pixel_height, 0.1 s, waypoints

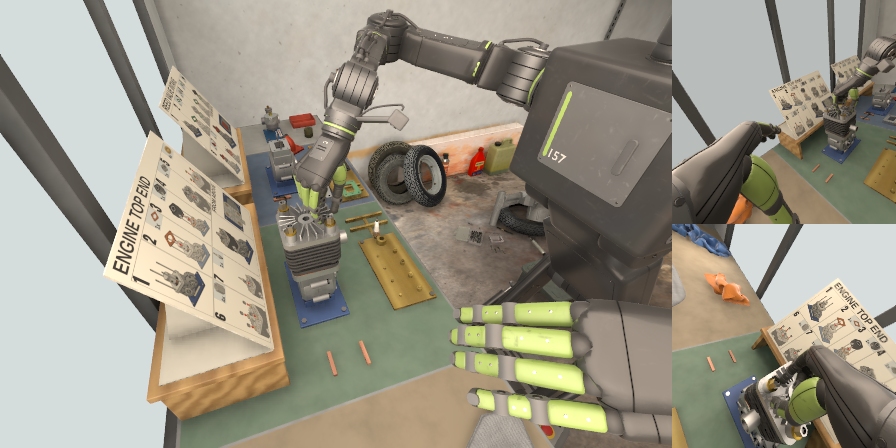R -33 364 462, 1 100 0, -67 1 -74, 11, tips 16 29 124, 15 67 126, 7 44 74, -10 40 66, -22 39 60. L 165 265 143, -19 86 47, 96 27 -10, 96, tips 7 30 114, 22 -117 119, 4 -118 124, -14 -119 117, -38 -123 85. Base. Camera 623, -3 65 76, 100 4 0

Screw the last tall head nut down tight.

R327220258500500500498t500500500i500496499m500500500r500500500l500500500 L533338358499499499500t501500500i500500500r500500499l500499500 B500499499
